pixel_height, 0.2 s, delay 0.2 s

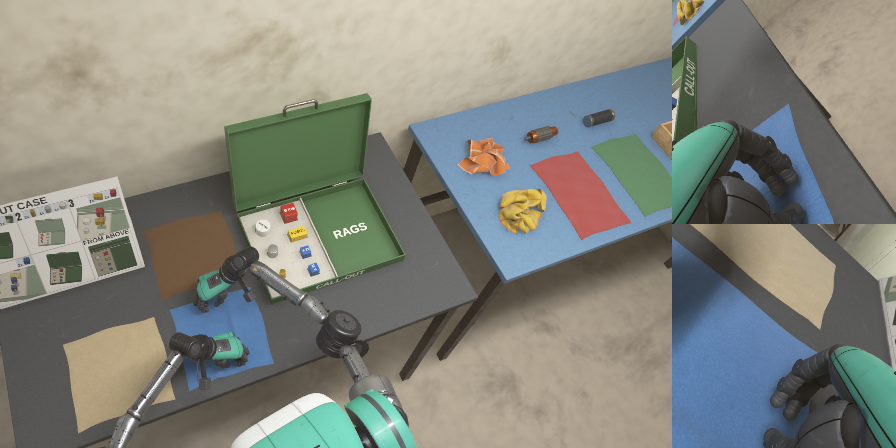R -174 1623 744, -1 100 -1, -93 -1 -37, 16, tips 16 34 123, 23 67 125, 6 64 124, -10 40 64, -21 39 58. L -102 1623 570, 1 100 1, -93 1 -38, 14, tips 16 -36 123, 23 -66 125, 6 -64 124, -10 -40 65, -21 -39 58. Base. Camera 1637, 10 83 54, 99 -12 0

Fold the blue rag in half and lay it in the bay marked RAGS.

R212304009500500499485t500505499i500496500m500496500r500500499l501500499 L230363011499500500489t500497499i500504499m500502500r500500499l501499499 B500500500
